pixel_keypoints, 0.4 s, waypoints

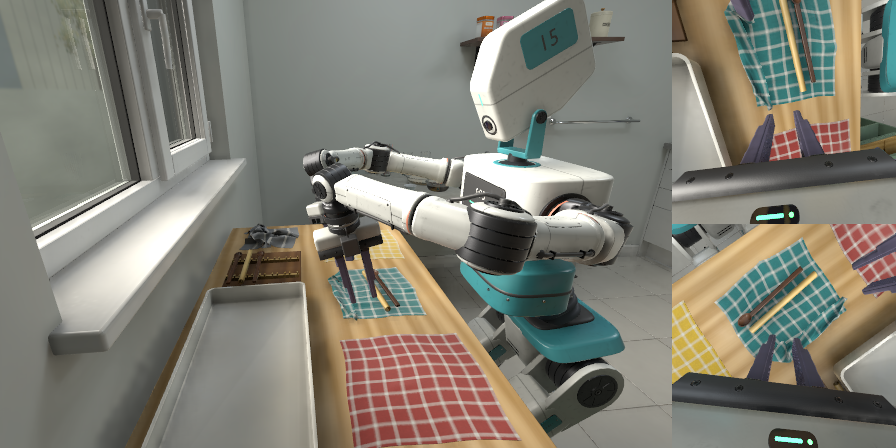R 23 92 942, 26 95 18, -60 30 -74, 30. L 57 149 773, 24 87 43, 96 -27 0, 35. Base. Camera 485, -1 -94 -34

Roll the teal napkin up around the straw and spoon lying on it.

R521483474534546478518553495 L551532456567602468538608463 B500500500
